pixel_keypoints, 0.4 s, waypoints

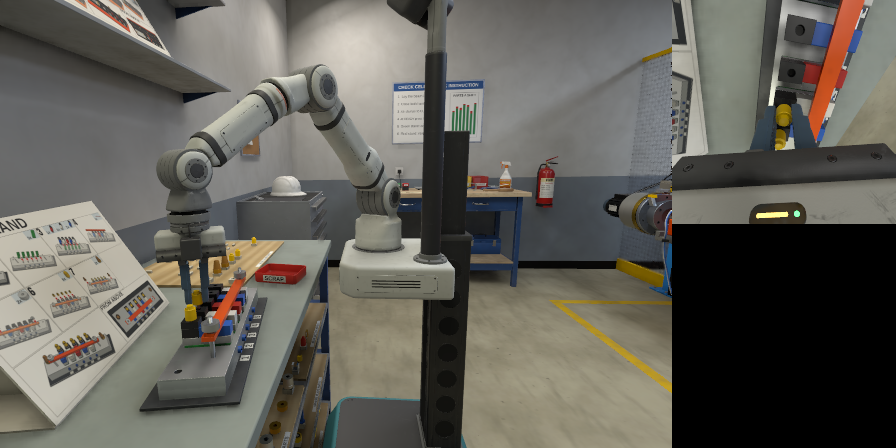R -251 129 639, 2 98 18, 94 -8 33, 17. Base. Camera 347, -2 -98 -18

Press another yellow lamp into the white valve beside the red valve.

R356521505353619506370616502 B500500500
